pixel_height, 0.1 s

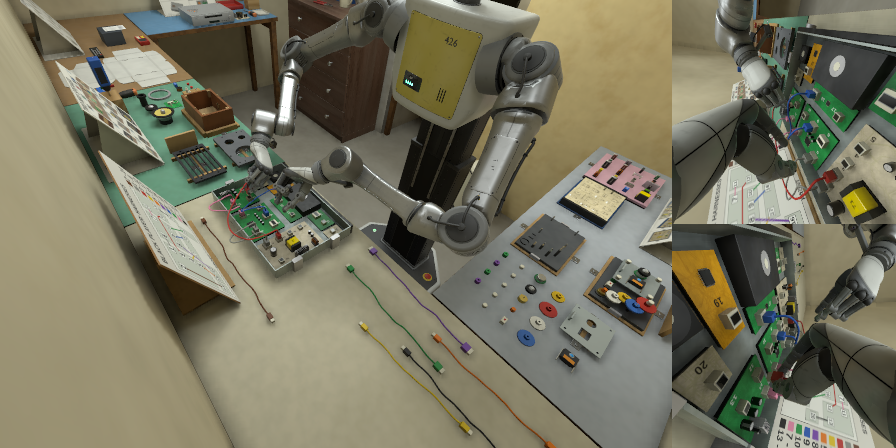R -239 701 773, -55 67 -50, 63 -6 -77, 3, tips 16 36 134, 17 61 135, 7 49 68, -11 46 60. L -111 644 653, -54 72 -44, 64 0 -77, 13, tips 15 -30 135, 16 -72 136, 6 -47 80, -11 -44 71. Base. Camera 760, 5 74 67, 100 -7 0

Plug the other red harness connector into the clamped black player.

R248189053498502502497t506539481i508462477m500499500r500500500 L281202116500500500501t500500500i500500500m500500500r500500500
